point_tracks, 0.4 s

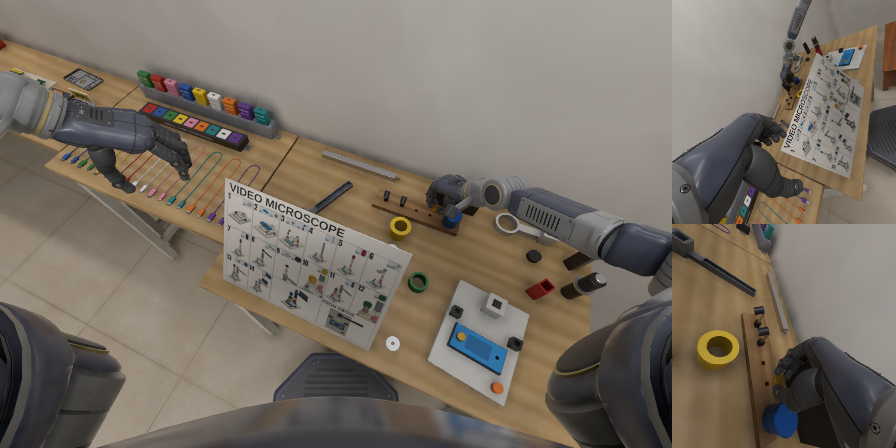R 280 -50 830, 1 47 88, -47 -78 42, 12, tips 15 32 124, 24 59 125, 6 59 124, -10 42 57, -22 41 51. L -291 -73 480, 0 49 87, -93 31 -18, 70, tips 15 -5 125, 21 -89 126, 4 -89 125, -12 -90 122, -27 -89 109. Base. Head 0 60. Camera 773, 0 -49 -87
0: (449.6, 179.6, 0.724)
1: (439.1, 209.6, 0.823)
2: (432.1, 200.9, 0.837)
3: (0.015, 0.032, 0.124)
4: (0.024, 0.059, 0.125)
5: (0.006, 0.059, 0.124)
6: (-0.010, 0.042, 0.057)
7: (-0.022, 0.041, 0.051)
10: (104.5, 118.3, 0.375)
11: (125.4, 185.7, 0.472)
12: (183.1, 169.8, 0.488)
13: (0.015, -0.005, 0.125)
14: (0.021, -0.089, 0.126)
15: (0.004, -0.089, 0.125)
16: (-0.012, -0.090, 0.122)
17: (-0.027, -0.089, 0.109)
base: (0.000, 0.000, 0.000)
head: (0.000, 1.052)

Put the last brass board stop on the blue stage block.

0: (465.3, 205.6, 0.671)
1: (450.9, 232.2, 0.773)
2: (444.5, 227.4, 0.780)
3: (0.017, 0.046, 0.119)
4: (0.022, 0.051, 0.123)
5: (0.006, 0.053, 0.122)
6: (-0.010, 0.044, 0.055)
7: (-0.021, 0.041, 0.051)
10: (104.4, 118.4, 0.375)
11: (125.2, 186.0, 0.471)
12: (183.2, 170.0, 0.487)
13: (0.015, -0.004, 0.125)
14: (0.021, -0.088, 0.126)
head: (0.002, 1.051)
